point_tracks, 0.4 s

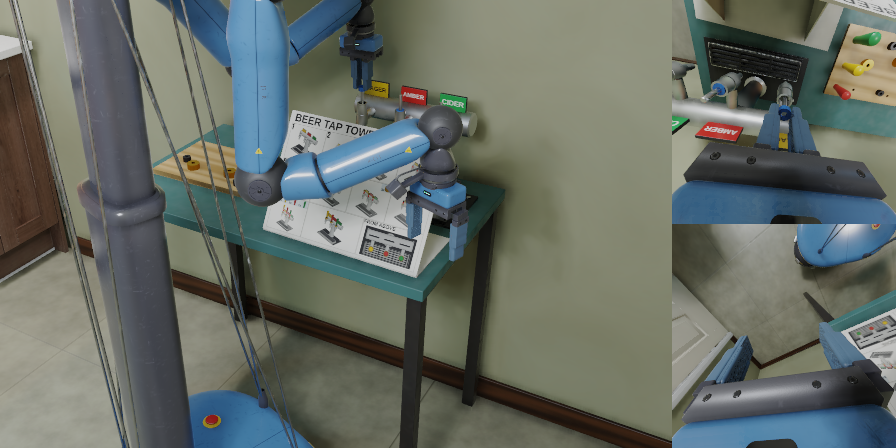R 180 31 1403, 2 86 50, -64 -37 67, 94. L 65 -347 1898, 5 85 53, -87 -23 44, 17. Base. Camera 969, -1 -86 -50
0: (436.7, 181.5, 1.343)
1: (457.4, 252.5, 1.365)
2: (411.7, 228.4, 1.441)
10: (360.0, 35.0, 1.835)
11: (354.8, 81.4, 1.907)
12: (368.0, 83.6, 1.890)
base: (0.000, 0.000, 0.000)

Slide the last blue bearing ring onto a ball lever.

0: (436.7, 181.5, 1.342)
1: (457.4, 252.5, 1.365)
2: (411.7, 228.4, 1.441)
10: (360.3, 37.8, 1.837)
11: (357.9, 84.3, 1.906)
12: (365.1, 85.6, 1.897)
